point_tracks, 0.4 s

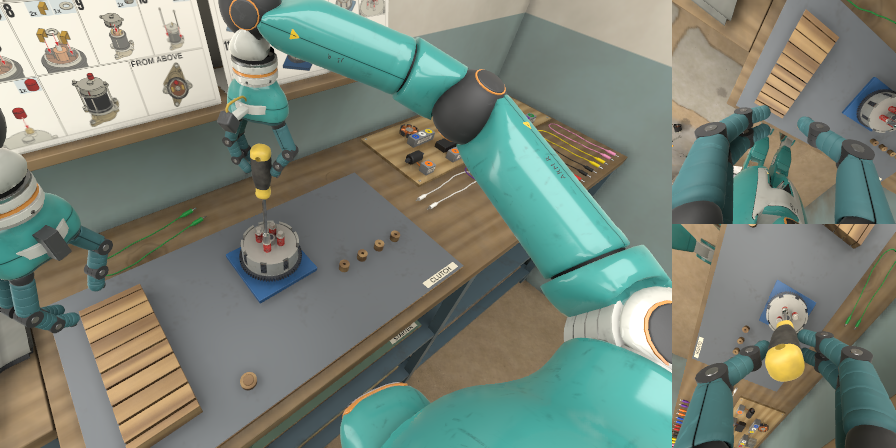R -121 -98 596, -8 68 73, -94 -31 18, 29, tips 0 -23 146, 12 23 147, -12 23 146. L -307 86 430, -9 68 73, 39 -65 66, 30, tips 0 24 145, 12 -23 147, -12 -23 147. Base. Camera 692, 9 -68 -73
0: (256.5, 95.2, 0.508)
1: (275.3, 167.7, 0.591)
2: (248.5, 159.5, 0.600)
3: (0.000, -0.023, 0.146)
4: (0.012, 0.023, 0.147)
5: (-0.012, 0.023, 0.146)
10: (22.9, 227.5, 0.343)
11: (94.1, 279.8, 0.447)
12: (58.4, 312.3, 0.414)
13: (0.000, 0.024, 0.145)
14: (0.012, -0.023, 0.147)
15: (-0.012, -0.023, 0.147)
base: (0.000, 0.000, 0.000)

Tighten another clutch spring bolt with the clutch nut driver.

0: (256.1, 95.5, 0.508)
1: (267.3, 171.7, 0.583)
2: (255.4, 156.8, 0.607)
3: (0.000, -0.019, 0.145)
4: (0.012, 0.020, 0.146)
5: (-0.012, 0.020, 0.146)
10: (22.6, 227.7, 0.343)
11: (93.9, 280.0, 0.447)
12: (58.2, 312.4, 0.414)
14: (0.012, -0.022, 0.147)
